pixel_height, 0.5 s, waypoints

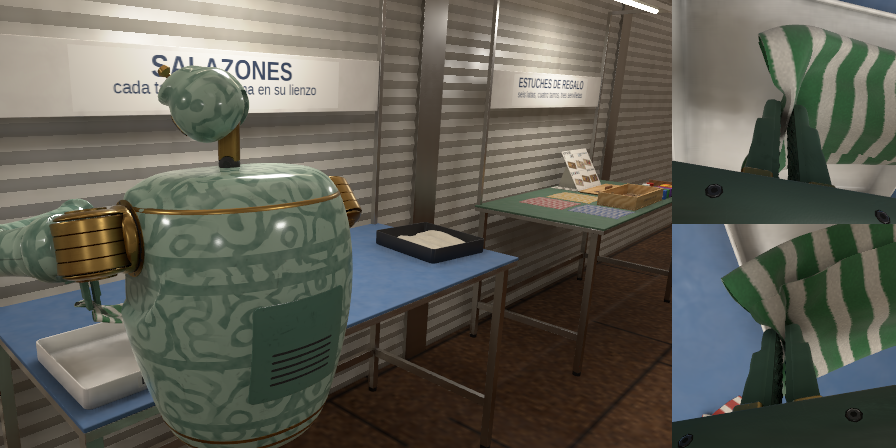R -404 506 1366, -8 99 -7, -73 -10 -67, 5. L -557 505 1227, 7 100 7, 73 -10 67, 8. Base. Camera 643, 1 24 97, 100 -2 0

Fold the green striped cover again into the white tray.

R160295117504497495495 L076316116497496504498
